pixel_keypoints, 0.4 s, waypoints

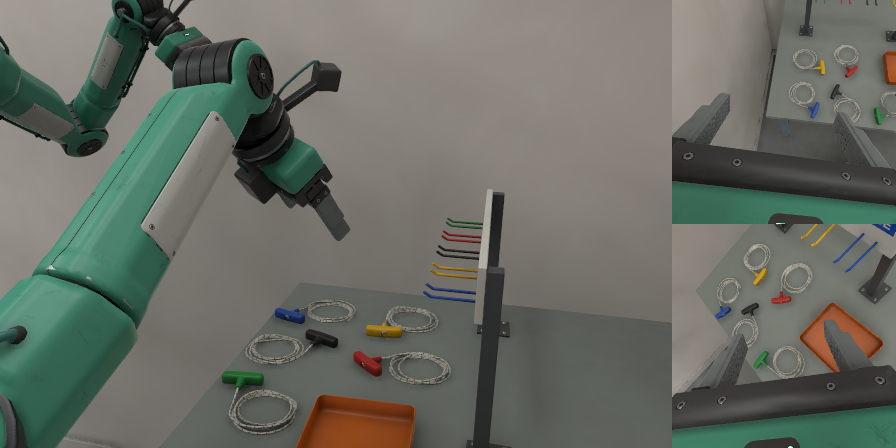R -26 -14 706, 37 56 74, 64 42 -64, 82. L -215 -265 1132, 73 67 14, -25 45 -86, 110. Camera 511, 0 -96 -29

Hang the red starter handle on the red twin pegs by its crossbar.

R460492719483549679514607679 L339224501372304501400279501
